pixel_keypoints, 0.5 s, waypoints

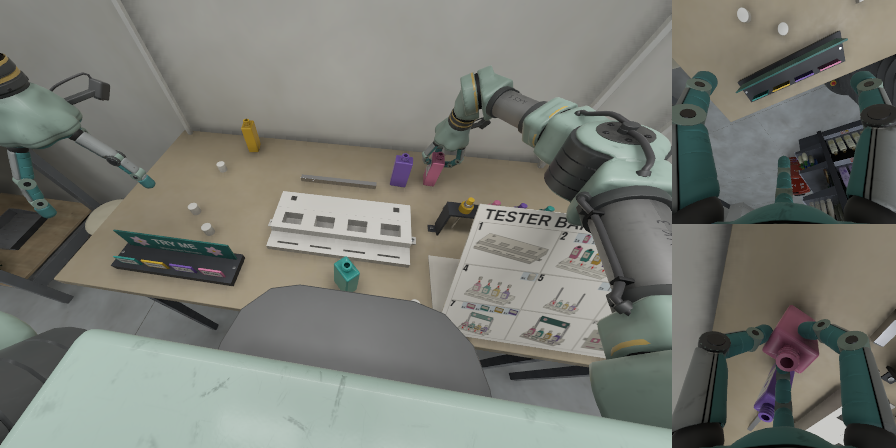R 312 -201 729, 4 35 94, -20 92 -34, 33, tips 0 -22 145, 23 12 145, -23 12 145. L -408 -78 411, 0 58 81, 100 5 -3, 142, tips 0 82 147, 71 -41 147, -71 -41 147. Base. Head 9 55. Camera 1391, 0 -58 -82

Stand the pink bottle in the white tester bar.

R630316386607361402608377407t500519490i472486484m528487484 L192332499
